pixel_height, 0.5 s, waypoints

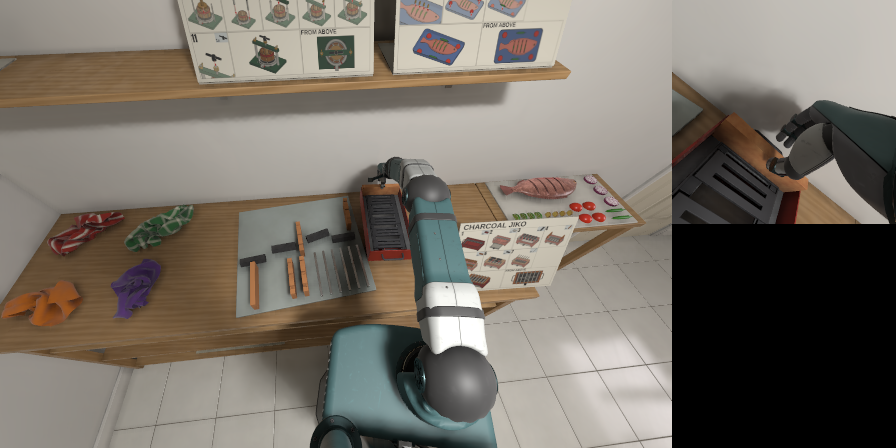R 205 806 791, 7 100 6, -5 -5 100, 29, tips 15 25 124, 21 68 125, 4 68 125. Base. Head 7 55. Camera 953, 0 82 57, 100 0 0

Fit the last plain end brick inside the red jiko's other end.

R350200159482457486500t500501500i500500500m500500500 B500500500
